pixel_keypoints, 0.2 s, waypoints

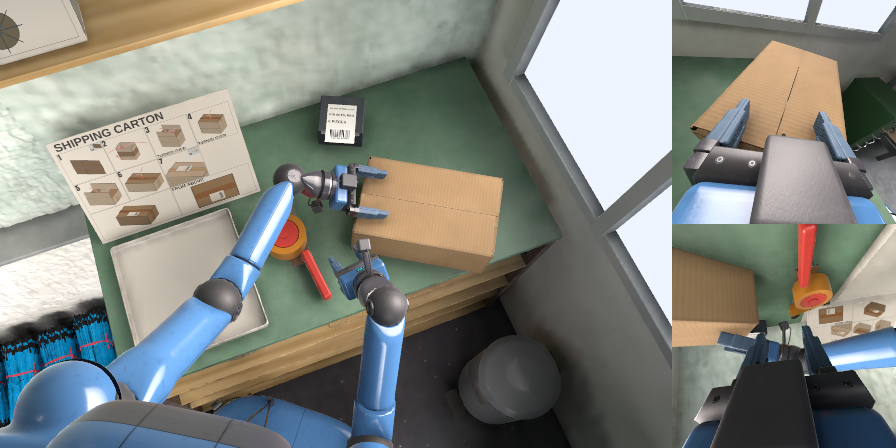R 22 75 1293, -33 -34 88, -89 42 -17, 50. L 106 -70 1392, 94 13 30, -1 93 -38, 94. Base. Camera 1416, 0 -37 -93

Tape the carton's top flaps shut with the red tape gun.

R529584501523540501495560501 L496445504544489505543424505
